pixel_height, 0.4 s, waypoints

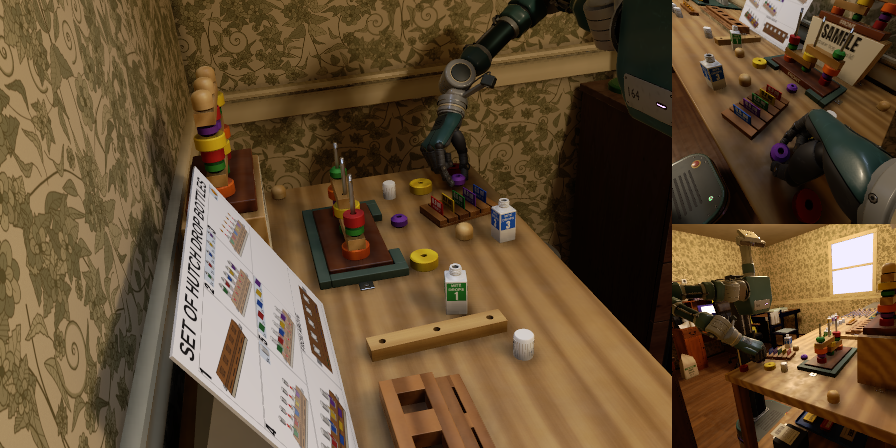R 201 548 1236, 24 92 -32, -78 -1 -63, 15, tips 15 24 124, 15 66 125, 6 44 69, -10 40 61, -21 40 55. Base. Camera 572, -5 45 89, 100 10 0

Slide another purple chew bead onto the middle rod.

R439157082500500500485t501512497i502489497m500500495r500501497l500501497
